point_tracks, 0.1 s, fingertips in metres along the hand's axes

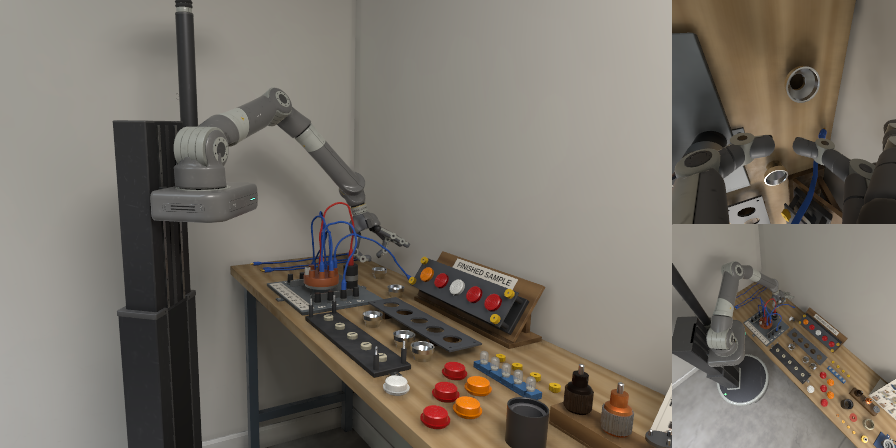R 141 126 1916, 30 95 11, 91 -32 27, 21, tips 0 -23 158, 30 124 157, 0 21 160, -30 125 157. Base. Camera 558, 1 -98 -18
0: (363.8, 226.4, 1.903)
1: (368.5, 259.3, 1.911)
2: (378.5, 255.5, 1.922)
3 thumb: (0.000, -0.023, 0.158)
4 index: (0.030, 0.124, 0.157)
5 middle: (0.000, 0.021, 0.160)
6 ring: (-0.030, 0.125, 0.157)
base: (0.000, 0.000, 0.000)

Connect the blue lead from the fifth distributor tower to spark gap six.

0: (362.2, 219.1, 1.902)
1: (365.2, 252.2, 1.913)
2: (376.0, 249.1, 1.915)
5 middle: (0.000, 0.020, 0.160)
